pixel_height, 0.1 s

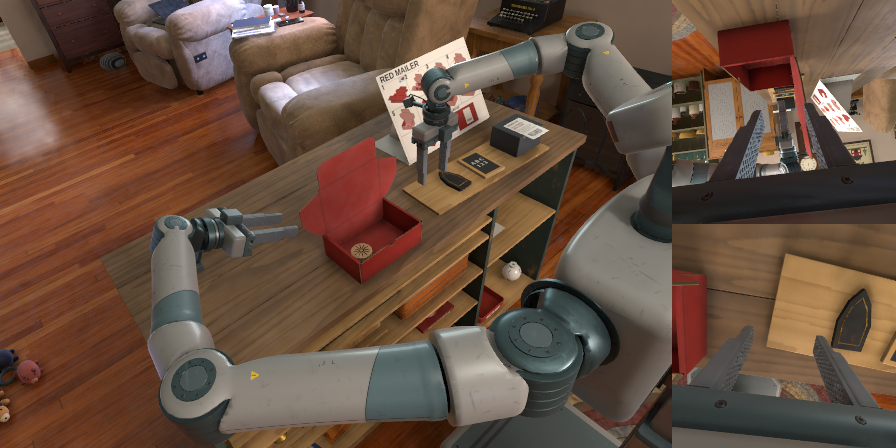R 195 750 1024, -1 100 0, 77 1 64, 75. L -186 658 748, 69 45 57, -63 0 77, 51. Base. Camera 863, -7 66 74, 99 10 0

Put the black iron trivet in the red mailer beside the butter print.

R448161110500500499500 L283224204 B500500500
